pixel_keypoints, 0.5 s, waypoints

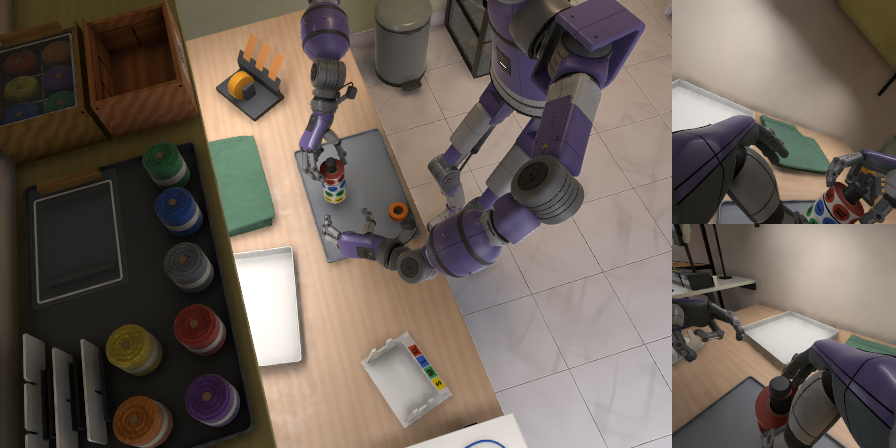R -12 -135 1336, 41 75 53, -77 59 -25, 55, tips 16 12 124, 24 81 126, 6 82 126, -10 43 55. L 25 -15 1244, -20 -58 79, 97 -25 5, 70, tips 15 -4 124, 24 -89 126, 6 -89 126, -10 -40 66. Base. Camera 1265, -7 -46 -89

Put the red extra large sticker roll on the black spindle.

R473356502508402503480432501t500493500i500507500m500507500r500499502 L522537501528483500492496501i500501500m500500500r500500500
